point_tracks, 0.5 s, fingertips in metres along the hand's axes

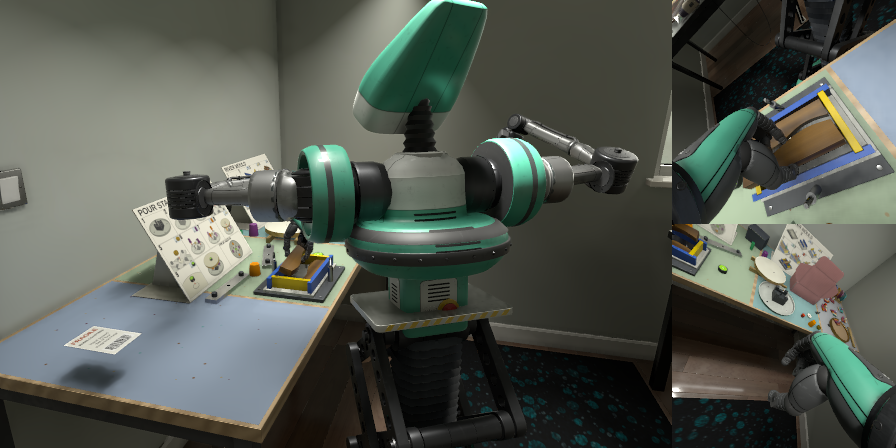R 457 -126 1466, -1 96 29, -81 -18 56, 27, tips 16 18 124, 15 76 125, 6 44 74, -10 40 66, -22 39 60. L -114 90 1313, -26 92 30, -95 -30 10, 19, tips 15 -22 125, 15 -68 125, 7 -45 63, -10 -43 56, -22 -42 51. Base. Camera 546, 0 -96 -29
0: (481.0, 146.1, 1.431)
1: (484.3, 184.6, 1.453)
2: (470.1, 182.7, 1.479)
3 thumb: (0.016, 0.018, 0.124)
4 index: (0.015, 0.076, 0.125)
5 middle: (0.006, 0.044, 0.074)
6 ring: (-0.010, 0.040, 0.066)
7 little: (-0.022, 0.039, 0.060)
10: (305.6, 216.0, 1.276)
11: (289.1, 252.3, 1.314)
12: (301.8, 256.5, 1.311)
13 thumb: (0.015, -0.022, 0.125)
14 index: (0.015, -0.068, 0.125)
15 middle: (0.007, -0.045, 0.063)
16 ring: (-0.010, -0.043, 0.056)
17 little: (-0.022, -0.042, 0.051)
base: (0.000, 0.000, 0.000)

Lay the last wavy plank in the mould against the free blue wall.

0: (481.1, 146.1, 1.431)
1: (484.3, 184.7, 1.453)
2: (470.1, 182.7, 1.479)
3 thumb: (0.015, 0.018, 0.124)
4 index: (0.015, 0.075, 0.125)
6 ring: (-0.010, 0.040, 0.065)
7 little: (-0.021, 0.039, 0.059)
10: (307.8, 216.3, 1.273)
11: (291.2, 252.1, 1.312)
12: (298.7, 255.2, 1.310)
13 thumb: (0.017, -0.040, 0.120)
14 index: (0.018, -0.050, 0.120)
16 ring: (-0.010, -0.044, 0.056)
